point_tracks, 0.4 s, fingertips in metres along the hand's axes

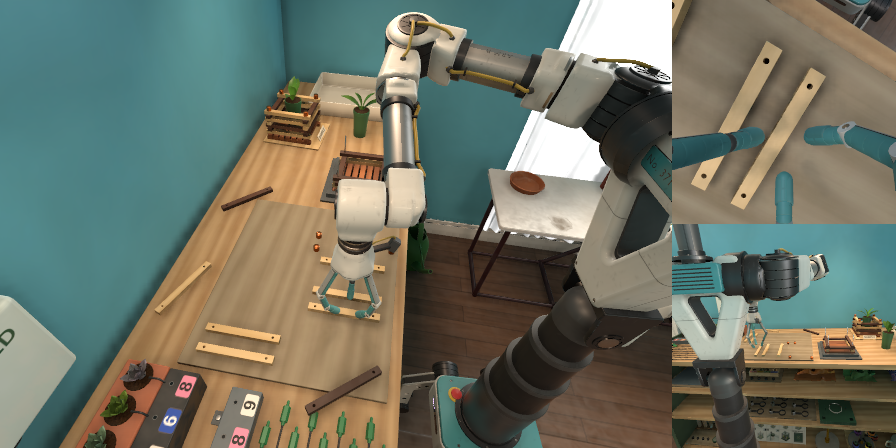R 27 175 768, -3 70 71, -17 70 -69, 38, tips 0 -25 200, 22 13 199, -22 13 199. Base. Camera 721, 3 -70 -71
0: (351.0, 270.7, 0.683)
1: (349.5, 293.5, 0.788)
2: (345.4, 316.9, 0.748)
3 thumb: (0.000, -0.025, 0.200)
4 index: (0.022, 0.013, 0.199)
5 middle: (-0.022, 0.013, 0.199)
base: (0.000, 0.000, 0.000)

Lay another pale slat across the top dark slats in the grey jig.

0: (345.9, 276.4, 0.699)
1: (345.1, 298.0, 0.805)
2: (340.9, 321.2, 0.764)
5 middle: (-0.021, 0.013, 0.199)
